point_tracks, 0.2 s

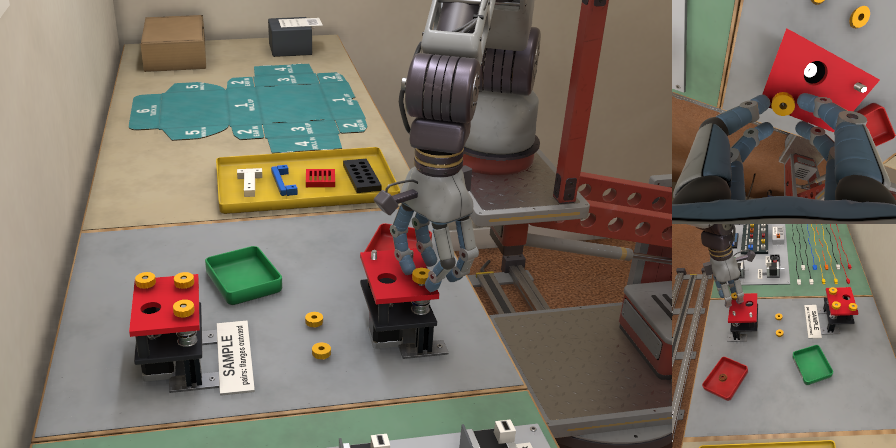R 126 59 1072, 0 86 50, -56 -41 72, 30, tips 18 -23 146, 18 23 147, -18 22 146, -18 -22 146. Camera 1502, 0 -87 -50
0: (435.6, 186.8, 1.012)
1: (442.7, 276.0, 1.054)
2: (418.3, 258.9, 1.090)
3: (0.018, -0.023, 0.146)
4: (0.018, 0.023, 0.147)
5: (-0.018, 0.022, 0.146)
6: (-0.018, -0.022, 0.146)

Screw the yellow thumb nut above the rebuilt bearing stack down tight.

0: (430.2, 186.1, 1.013)
1: (442.9, 271.1, 1.064)
2: (407.1, 261.9, 1.083)
5: (-0.018, 0.022, 0.147)
